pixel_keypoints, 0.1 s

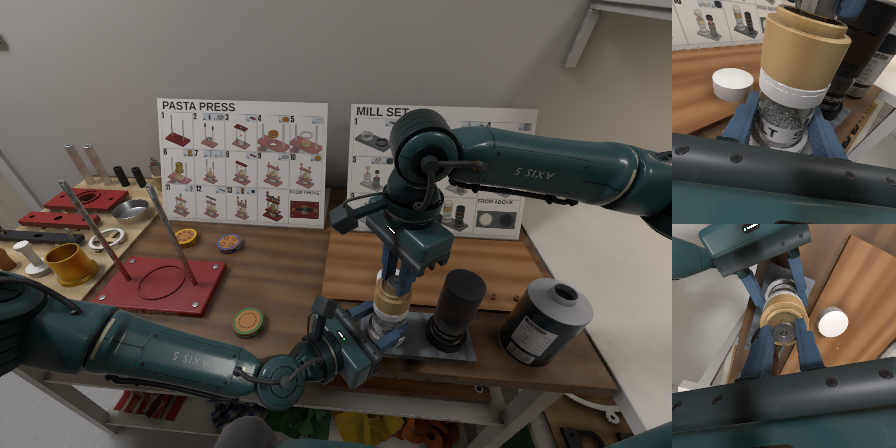R 88 81 438, 0 77 64, -49 -56 67, 24. L 90 157 502, 80 -22 55, 58 52 -63, 51. Base. Camera 497, 0 -77 -64

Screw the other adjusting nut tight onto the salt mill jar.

R571485499561589516557573484 L494687500565658505540619494 B500500500
